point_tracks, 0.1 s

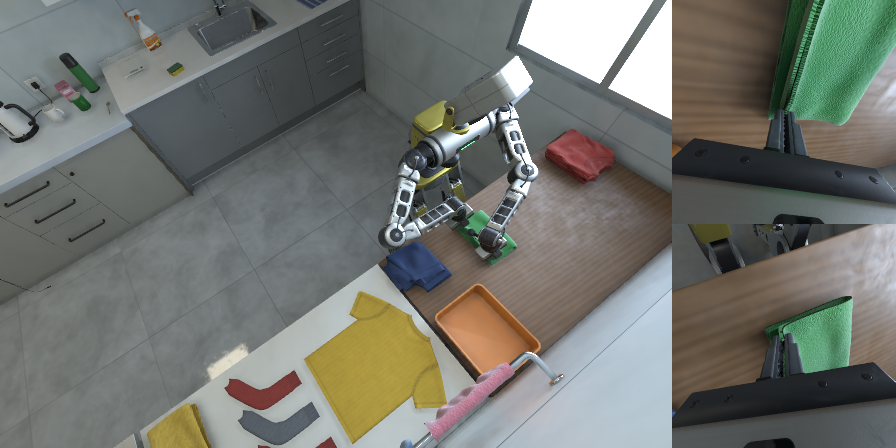R 556 4 1431, 46 35 82, 76 -63 -16, 5. L 644 130 1342, 43 40 81, 78 -62 -11, 3. Base. Camera 1345, -14 -50 -86
0: (457.1, 213.8, 1.333)
1: (458.9, 225.7, 1.433)
2: (463.5, 222.1, 1.429)
10: (489.4, 244.4, 1.246)
11: (493.2, 252.8, 1.341)
12: (488.5, 256.2, 1.344)
base: (0.000, 0.000, 0.000)

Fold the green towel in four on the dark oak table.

0: (456.4, 214.4, 1.335)
1: (454.7, 228.8, 1.438)
2: (466.1, 220.1, 1.429)
10: (488.8, 245.1, 1.248)
11: (496.5, 250.6, 1.341)
12: (484.1, 259.6, 1.348)
